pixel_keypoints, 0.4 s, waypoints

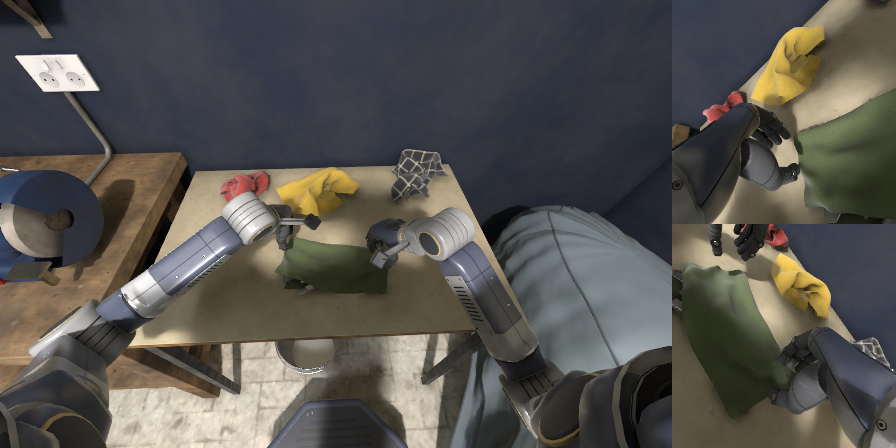R 107 78 644, 1 64 77, -47 -67 57, 36, tips 15 21 124, 21 72 125, 4 72 126, -12 73 122, -28 76 109. L -126 36 679, 0 64 77, -4 77 -64, 37, tips 15 -21 124, 21 -73 125, 4 -73 125, -12 -73 122, -27 -75 109. Base. Head -3 50. Camera 1402, 0 -64 -77

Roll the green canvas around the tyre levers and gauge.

R549511480554568487531548477t500499500i500500500m500500500r500499500l500500500 L441480486446540491451517484t500500500i500500500m500500500r500500500l500500500 B500500500
